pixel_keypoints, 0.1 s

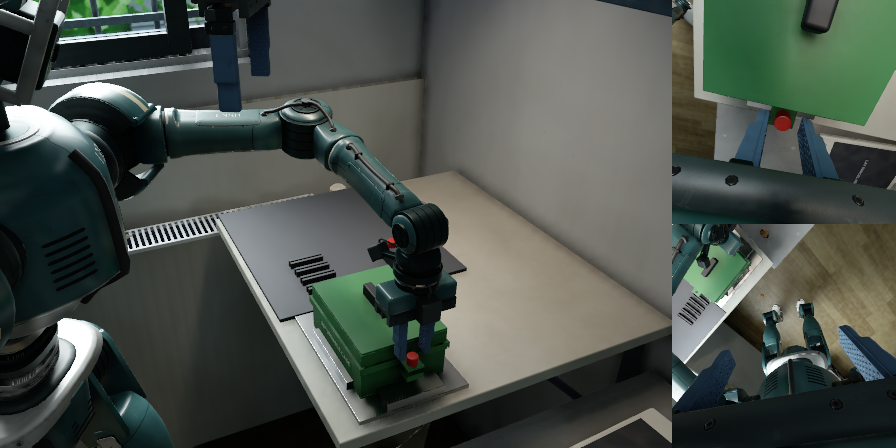R -92 -148 640, 1 87 49, -13 49 -86, 110. L 117 188 949, 1 87 49, 91 -21 35, 32. Base. Camera 1597, -1 -87 -49

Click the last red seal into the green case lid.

R400118500 L578548504588639504559652504 B500500500
